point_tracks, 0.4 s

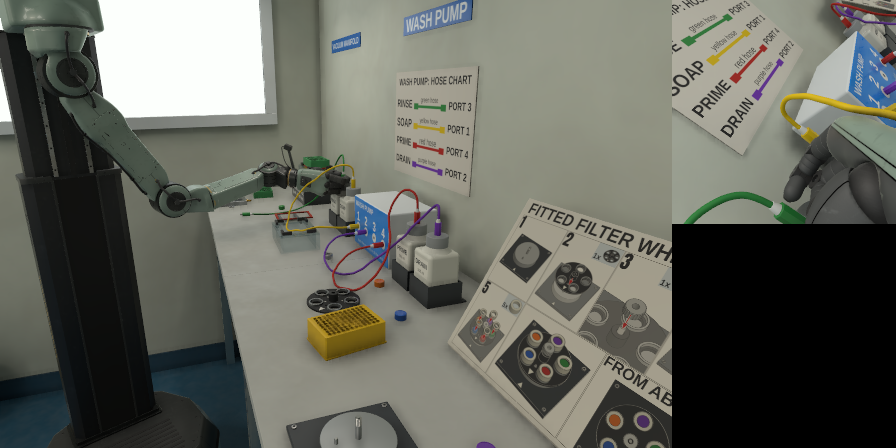R 33 -159 1548, 87 -7 48, 47 34 -81, 14, tips 23 33 129, 24 78 130, 8 53 81, -13 49 72. Base. Camera 458, -1 -96 -29
0: (313.1, 176.9, 1.490)
1: (342.4, 175.1, 1.562)
2: (347.2, 177.7, 1.534)
3: (0.023, 0.033, 0.129)
4: (0.024, 0.078, 0.130)
5: (0.008, 0.053, 0.081)
6: (-0.013, 0.049, 0.072)
base: (0.000, 0.000, 0.000)

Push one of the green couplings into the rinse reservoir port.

0: (309.3, 176.7, 1.483)
1: (339.0, 174.9, 1.554)
2: (343.5, 177.3, 1.529)
3: (0.022, 0.034, 0.129)
4: (0.023, 0.078, 0.130)
5: (0.008, 0.052, 0.089)
6: (-0.013, 0.049, 0.079)
